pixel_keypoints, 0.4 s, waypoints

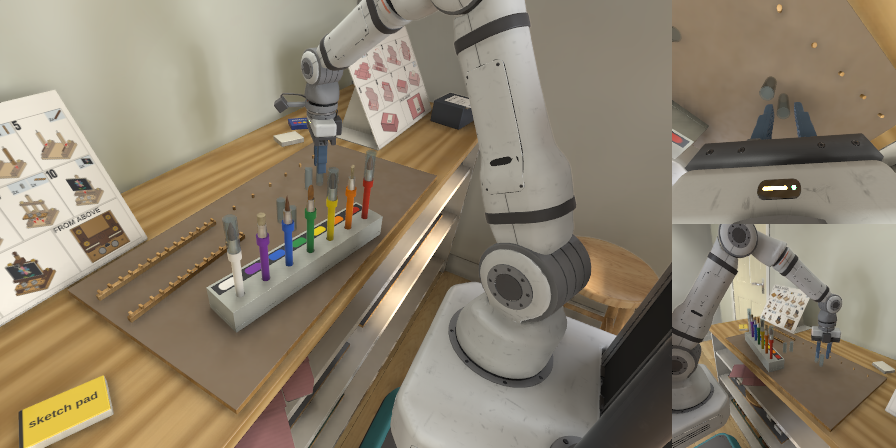R -38 -142 926, -4 80 59, -21 -59 78, 29. Base. Camera 502, 5 -80 -59

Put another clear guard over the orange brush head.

R484343506484420511481410500 B500500500
